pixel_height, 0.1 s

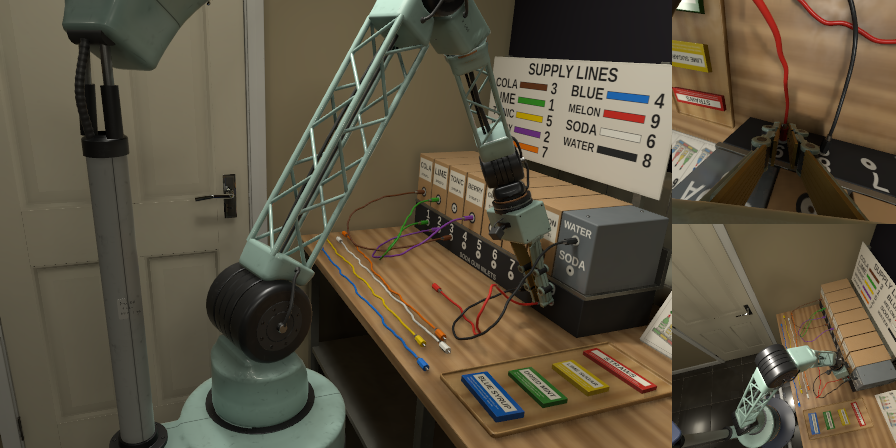R 518 569 1192, 38 92 -8, -32 21 93, 15. Base. Camera 638, 1 32 95, 100 -2 0

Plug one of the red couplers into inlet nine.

R542293069500500499485 B500500500
